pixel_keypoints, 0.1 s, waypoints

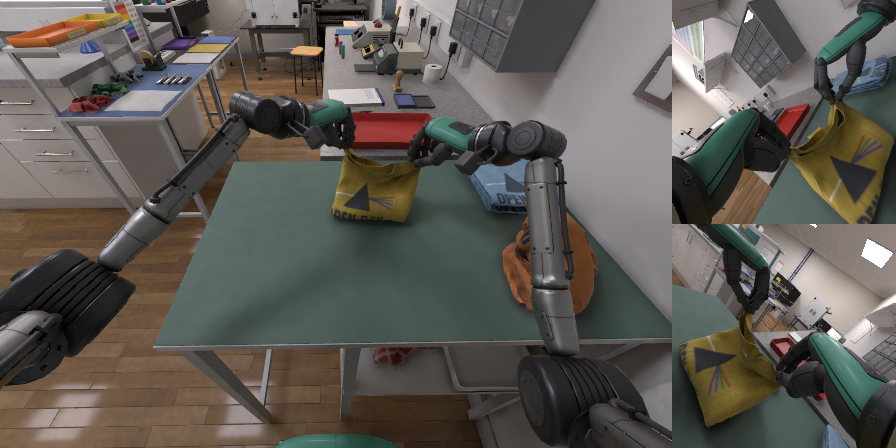R 172 -134 573, -25 33 91, -47 -86 19, 0, tips 16 44 122, 20 57 125, 4 55 125, -13 51 122, -28 53 109. L 20 -166 575, 33 38 87, -62 77 -10, 0, tips 12 -48 121, 18 -57 126, 4 -52 124, -13 -49 122, -27 -51 109. Base. Head 0 42. Camera 1353, 0 -69 -72

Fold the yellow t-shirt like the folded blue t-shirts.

R612354553580411545575400544t503522489i499483493m500493496r500501500l500501500 L490328567506391556513378556t506479489i502519492m500505497r500500500l500499500 B500499500 E500504
